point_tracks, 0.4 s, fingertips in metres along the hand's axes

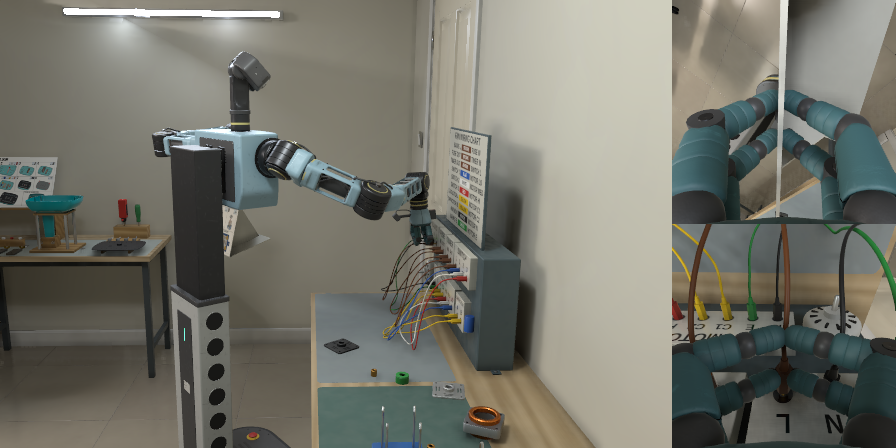R 289 77 2008, 10 97 21, -6 -20 98, 0, tips 19 -6 109, 19 7 109, -19 10 108, -19 -10 109. L -460 -165 2464, -21 98 5, 77 13 62, 0, tips 18 4 129, 19 -9 129, -19 -9 130, -19 3 129. Base. Camera 713, 1 -98 -21
0: (418.5, 211.1, 1.983)
1: (421.8, 246.7, 1.998)
2: (420.6, 245.3, 2.017)
3 thumb: (0.019, -0.006, 0.109)
4 index: (0.019, 0.007, 0.109)
5 middle: (-0.019, 0.010, 0.108)
6 ring: (-0.019, -0.010, 0.109)
10: (229.1, 154.3, 2.458)
11: (225.5, 183.3, 2.470)
12: (221.2, 182.5, 2.458)
13 thumb: (0.018, 0.004, 0.129)
14 index: (0.019, -0.009, 0.129)
15 middle: (-0.019, -0.009, 0.130)
16 ring: (-0.019, 0.003, 0.129)
base: (0.000, 0.000, 0.000)

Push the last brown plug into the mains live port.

0: (421.1, 211.3, 1.983)
1: (424.4, 246.9, 1.999)
2: (423.2, 245.5, 2.018)
3 thumb: (0.019, 0.000, 0.105)
4 index: (0.019, -0.002, 0.103)
5 middle: (-0.019, 0.003, 0.104)
6 ring: (-0.019, -0.003, 0.104)
10: (229.3, 154.1, 2.457)
11: (225.6, 183.1, 2.470)
12: (221.3, 182.3, 2.457)
13 thumb: (0.019, -0.015, 0.117)
14 index: (0.019, 0.025, 0.102)
15 middle: (-0.019, 0.028, 0.100)
16 ring: (-0.019, -0.030, 0.103)
